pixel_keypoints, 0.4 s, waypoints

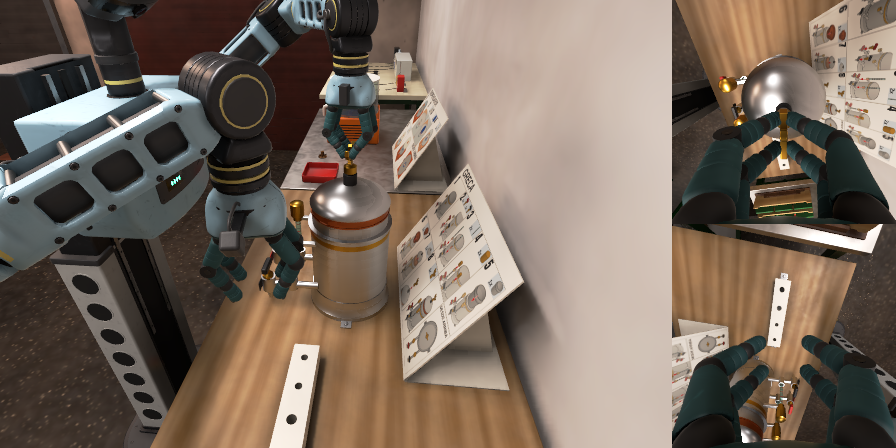R -94 68 453, 2 83 55, -100 5 -5, 36, tips 19 -26 131, 19 26 131, -19 26 131, -19 -26 131. L 27 -144 697, 2 84 55, 96 14 -25, 1, tips 19 8 130, 19 -9 130, -19 -8 130, -19 9 131. Base. Camera 634, -2 -84 -55

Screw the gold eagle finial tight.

R408453501447579501398583500t500500500i500500500m500499499r500500500 L514288504514389498512384508t500471481i500540466m500541464r500458463 B500500500
